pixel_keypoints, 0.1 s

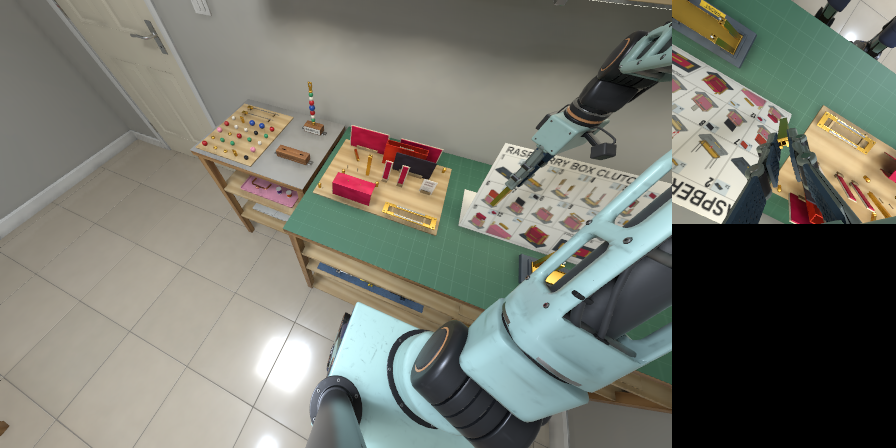R 485 -117 598, 0 52 86, -92 33 -20, 13. Base. Camera 720, 0 -52 -85

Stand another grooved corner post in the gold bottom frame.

R717378499682432497677435502 B500476500
